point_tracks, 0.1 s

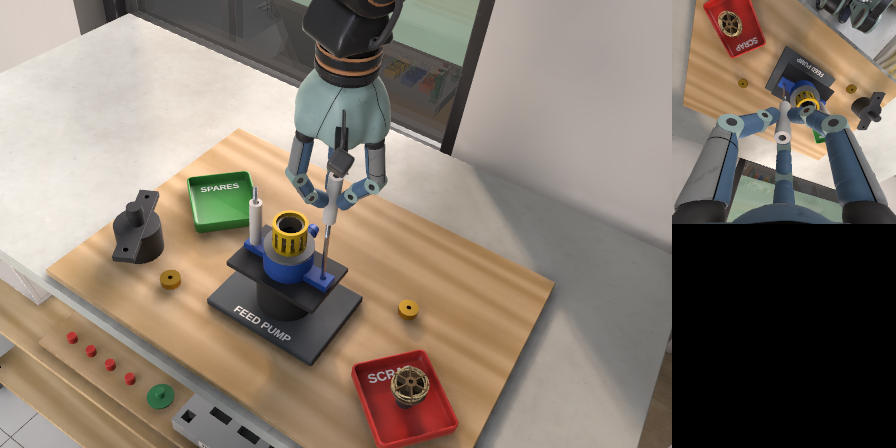R -3 -34 656, -9 70 71, -84 -43 32, 11, tips 0 -14 146, 11 7 146, -11 6 145. Camera 689, 9 -70 -71
0: (342.9, 96.9, 0.571)
1: (344.2, 197.3, 0.652)
2: (320.1, 185.5, 0.661)
3: (0.000, -0.014, 0.146)
4: (0.011, 0.007, 0.146)
5: (-0.011, 0.006, 0.145)

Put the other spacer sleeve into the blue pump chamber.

0: (342.2, 105.8, 0.578)
1: (339.5, 202.1, 0.660)
2: (323.9, 194.3, 0.666)
3: (0.000, -0.006, 0.143)
4: (0.002, 0.001, 0.141)
5: (-0.003, 0.001, 0.141)
